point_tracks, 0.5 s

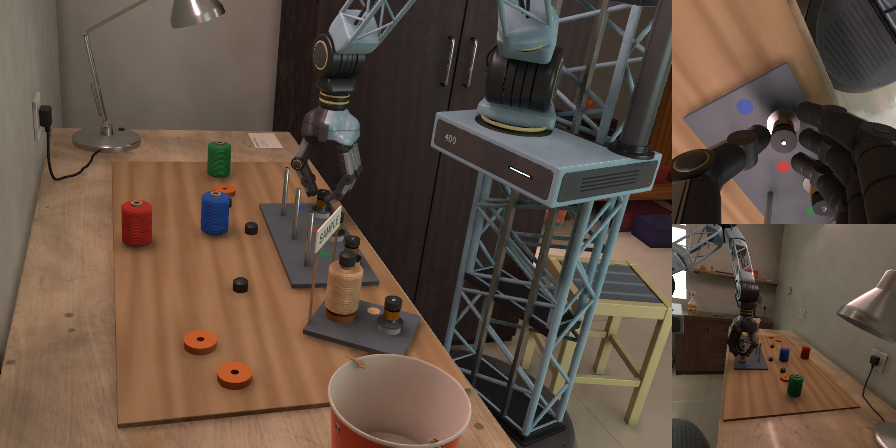R -24 -74 1480, -11 91 41, 96 20 -20, 29, tips 0 -26 176, 30 20 177, 0 26 179, -30 20 177. Camera 623, 11 -91 -41
0: (329.5, 132.4, 1.431)
1: (312.3, 185.4, 1.485)
2: (334.5, 189.9, 1.475)
3: (0.000, -0.026, 0.176)
4: (0.030, 0.020, 0.177)
5: (0.000, 0.026, 0.179)
6: (-0.030, 0.020, 0.177)

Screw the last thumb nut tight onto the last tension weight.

0: (329.9, 129.0, 1.429)
1: (312.1, 182.3, 1.481)
2: (335.8, 186.6, 1.473)
3: (0.000, -0.028, 0.176)
4: (0.030, 0.025, 0.178)
5: (0.000, 0.027, 0.178)
6: (-0.030, 0.024, 0.178)
